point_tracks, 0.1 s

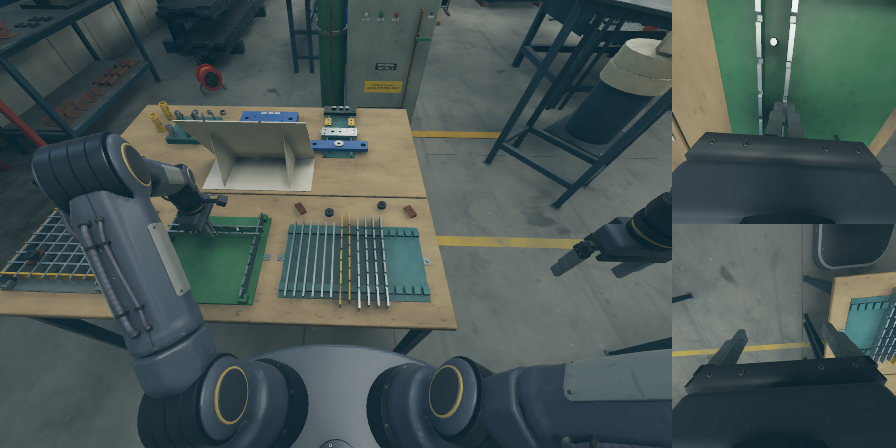R 497 90 511, 0 60 80, -100 -2 2, 110. L -393 26 815, -1 60 80, -3 80 -60, 5. Base. Camera 723, 0 -60 -80
0: (647.4, 234.5, 0.415)
1: (622.4, 270.0, 0.510)
2: (555.0, 268.2, 0.512)
10: (192.5, 206.6, 0.719)
11: (207.9, 234.7, 0.807)
12: (210.4, 228.2, 0.822)
base: (0.000, 0.000, 0.000)

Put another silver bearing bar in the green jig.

0: (647.5, 234.6, 0.415)
1: (622.5, 270.0, 0.510)
2: (555.1, 268.3, 0.512)
10: (194.2, 209.1, 0.727)
11: (209.4, 236.0, 0.817)
12: (211.4, 230.8, 0.829)
